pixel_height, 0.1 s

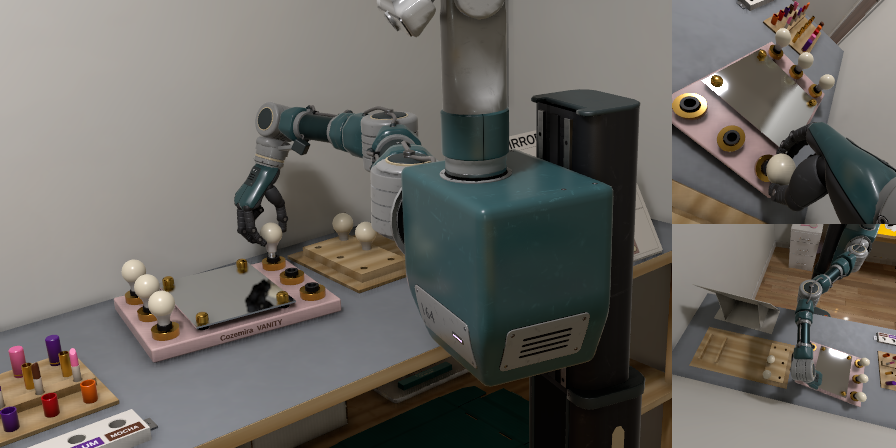R -172 577 1655, 21 97 13, -81 25 -52, 36, tips 14 18 124, 24 70 125, 6 70 125, -10 43 56, -22 42 51. Base. Camera 677, -2 32 95, 100 7 0

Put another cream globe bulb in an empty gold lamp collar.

R269234097500500500485t501515498i499494499m500493498r500500500l500500501 B500500500
